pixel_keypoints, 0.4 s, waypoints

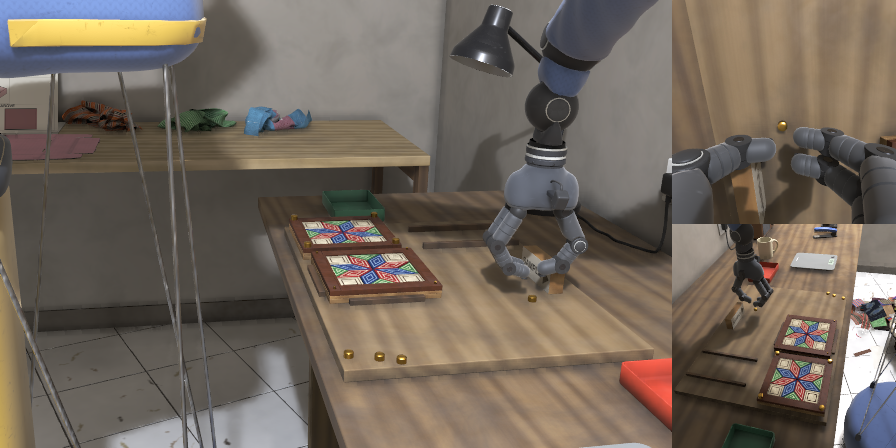R 308 78 1220, -4 95 30, -100 -2 -5, 16, tips 0 -20 159, 15 19 160, -15 19 160. Camera 497, 3 -95 -30

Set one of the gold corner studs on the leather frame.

R701499508701606507682606508t500500499i500500500m500500499
